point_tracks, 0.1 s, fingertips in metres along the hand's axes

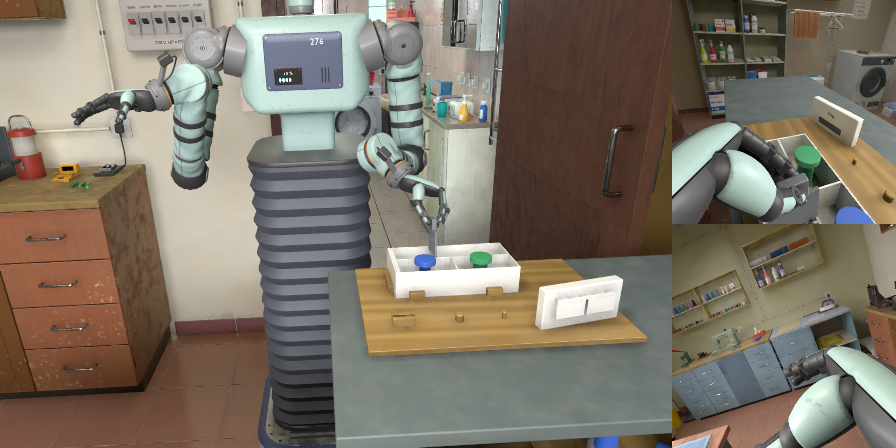R -449 -200 950, -30 66 -69, -95 -13 30, 81, tips 13 -10 103, 18 89 104, 3 90 105. L 198 -7 1025, 5 90 -43, -100 4 -4, 5, tips 13 -30 104, 17 -47 105, 4 -47 105. Base. Camera 1357, -4 -93 -35
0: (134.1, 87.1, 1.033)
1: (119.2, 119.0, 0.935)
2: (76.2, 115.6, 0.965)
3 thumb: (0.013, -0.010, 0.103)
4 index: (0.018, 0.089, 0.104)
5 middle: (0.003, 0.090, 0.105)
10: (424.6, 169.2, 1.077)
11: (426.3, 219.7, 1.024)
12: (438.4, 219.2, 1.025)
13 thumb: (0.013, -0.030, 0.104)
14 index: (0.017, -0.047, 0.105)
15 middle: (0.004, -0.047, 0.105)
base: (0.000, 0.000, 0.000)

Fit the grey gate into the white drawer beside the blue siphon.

0: (134.1, 87.1, 1.032)
1: (119.1, 119.0, 0.935)
2: (76.2, 115.6, 0.965)
10: (424.3, 169.5, 1.079)
11: (426.9, 220.2, 1.028)
12: (436.6, 219.9, 1.028)
13 thumb: (0.015, -0.045, 0.098)
14 index: (0.017, -0.036, 0.101)
15 middle: (0.004, -0.042, 0.103)
